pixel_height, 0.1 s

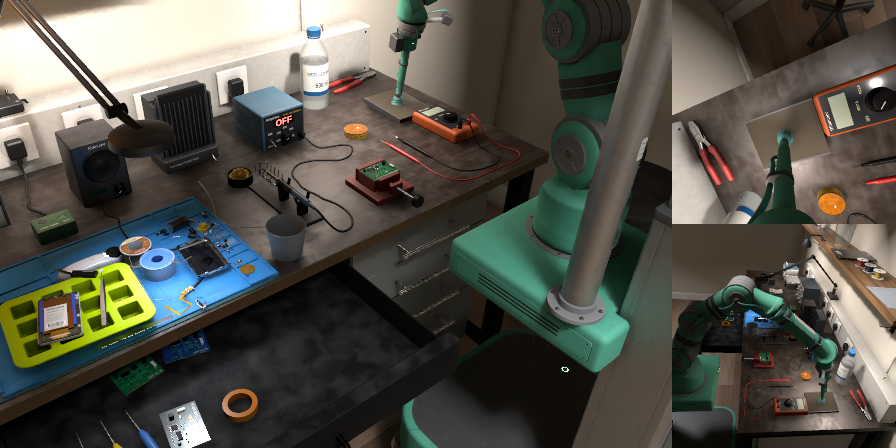R 158 702 1510, -8 99 15, 44 17 -88, 0. Camera 805, 0 58 81, 100 0 0

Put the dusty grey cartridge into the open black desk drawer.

R395093133502500501500
